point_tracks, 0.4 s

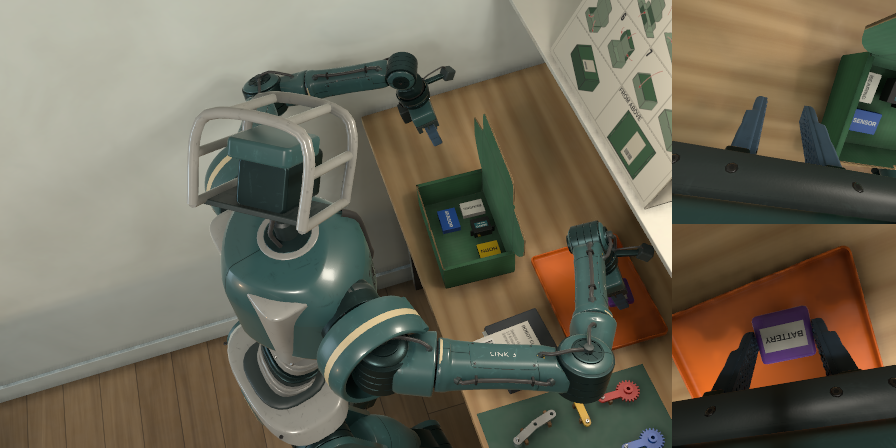R 554 130 1710, 49 48 73, 10 80 -60, 55. L 218 -202 1933, 40 54 74, 18 75 -64, 35. Base. Camera 1591, -16 -58 -80
0: (600.2, 261.3, 1.622)
1: (610.8, 272.9, 1.732)
2: (622.0, 305.2, 1.687)
10: (415.2, 97.7, 1.843)
11: (436.0, 140.8, 1.915)
12: (430.0, 124.0, 1.950)
base: (0.000, 0.000, 0.000)

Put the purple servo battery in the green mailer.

0: (556.0, 261.8, 1.573)
1: (570.5, 276.5, 1.679)
2: (579.3, 304.3, 1.641)
10: (415.1, 97.7, 1.843)
11: (436.0, 140.9, 1.915)
12: (429.9, 124.0, 1.950)
